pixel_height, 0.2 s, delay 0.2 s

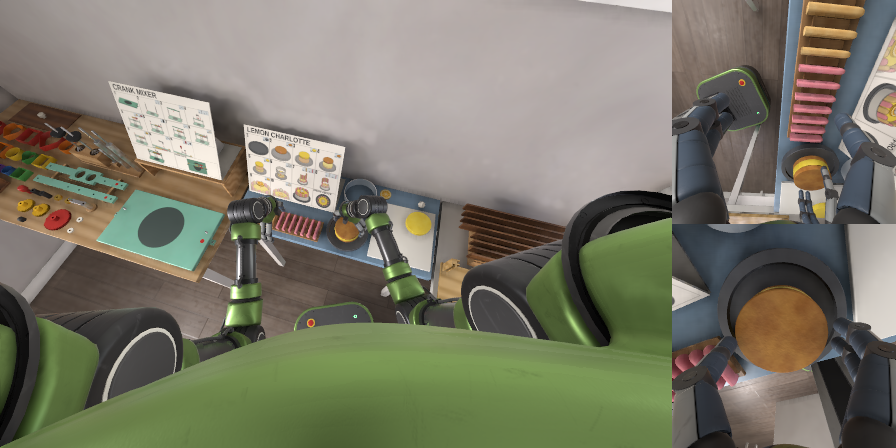R 53 864 391, 0 100 0, 86 0 -51, 107, tips 0 -63 146, 12 61 147, -12 61 147. L -226 790 365, 0 100 0, 29 0 96, 116, tips 0 67 145, 12 -66 146, -12 -66 146. Base. Camera 933, 0 91 42, 100 0 0

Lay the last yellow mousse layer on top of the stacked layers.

R375221082509531503512t500494500i500506500m500507500 L275223143500500500501t500500500i500500500m500500500 B500500500
